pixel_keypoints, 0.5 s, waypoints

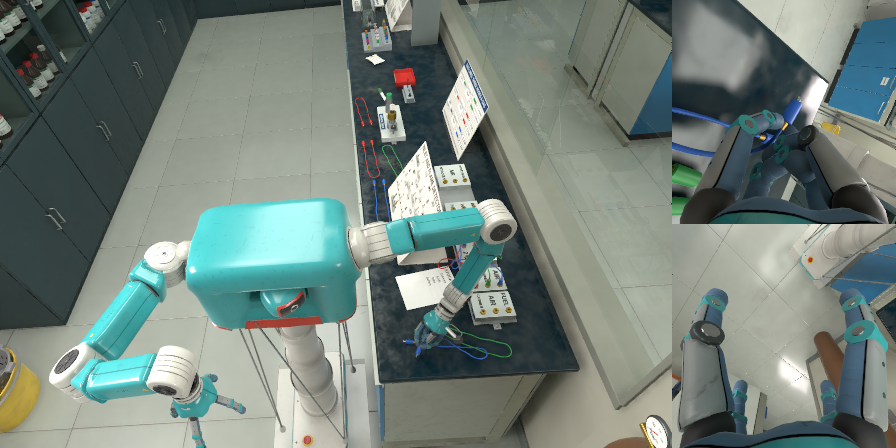R -275 403 932, 8 66 74, 100 -8 -5, 126, tips 0 -73 123, 72 0 123, 0 72 123, -72 0 123. L 275 390 1405, -47 82 33, -12 31 -94, 0, tips 0 -17 96, 10 0 123, 0 17 69, -6 0 122. Base. Camera 2226, -8 -66 -74

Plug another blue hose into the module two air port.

R354746500t500500500 L608629511597681500593676497t500494489i489500494m500501510r511500493 B500500500
